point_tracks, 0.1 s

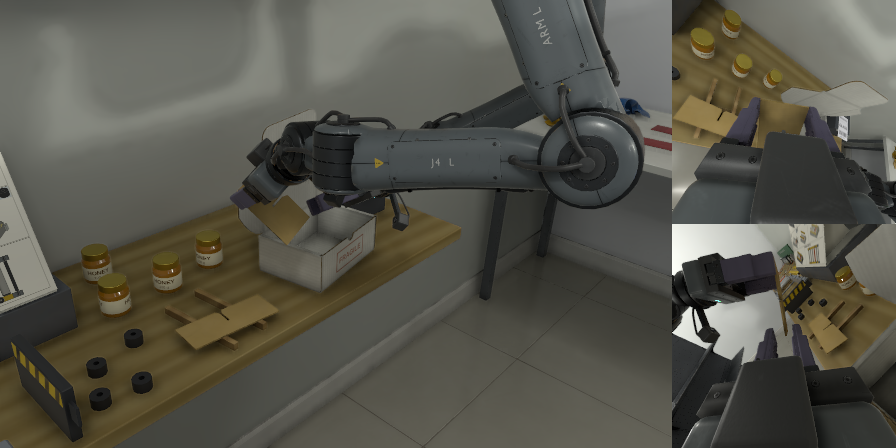R -27 -34 1082, -79 34 -51, -48 18 86, 25. L -132 -64 1018, -48 18 86, 55 -70 45, 65. Base. Camera 660, 3 -89 -46
0: (372.2, 181.3, 1.143)
1: (325.0, 200.2, 1.062)
2: (313.2, 205.6, 1.101)
10: (283.7, 164.1, 0.915)
11: (269.2, 166.1, 1.038)
12: (237.0, 201.7, 0.999)
base: (0.000, 0.000, 0.000)

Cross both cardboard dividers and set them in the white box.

0: (366.0, 183.2, 1.136)
1: (318.1, 202.5, 1.056)
2: (306.6, 207.9, 1.094)
10: (283.4, 164.1, 0.915)
11: (268.7, 166.4, 1.037)
12: (237.0, 201.4, 0.999)
